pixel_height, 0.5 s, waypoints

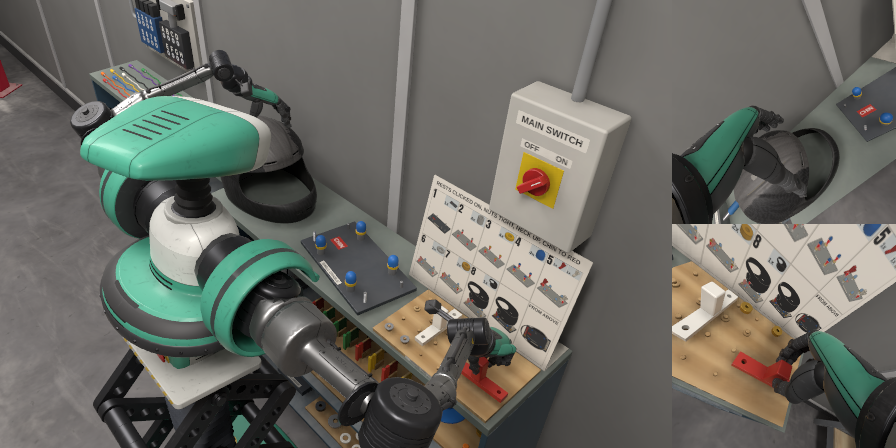R 308 1020 801, 0 100 -1, 75 1 66, 21, tips 15 29 124, 24 65 125, 7 65 124, -10 40 61, -21 40 55. L -184 784 1400, -1 100 0, -86 -1 -51, 96, tips 15 12 123, 21 -106 124, 4 -106 125, -13 -107 122, -28 -104 102. Base. Camera 1095, 0 62 78, 100 0 0

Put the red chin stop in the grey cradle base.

R472330143500480500485t503521493i499490496m499491496r500501496l500500497 L267127311500499500500 B500500500
